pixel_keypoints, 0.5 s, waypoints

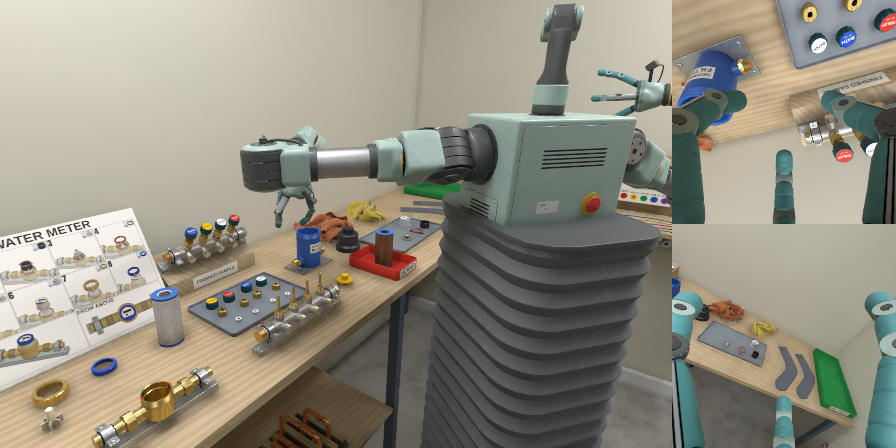R 775 -372 1186, -82 -12 56, 58 -26 78, 142, tips 0 -82 147, 71 41 147, -71 41 147. L -142 -19 1177, -28 81 52, -44 37 -82, 73, tips 0 45 146, 39 -23 147, -39 -22 147. Base. Camera 575, 0 -95 -33

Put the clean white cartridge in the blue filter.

R810307500 L393453381382529359387502383t500500501i500501500m500500500 B500500500
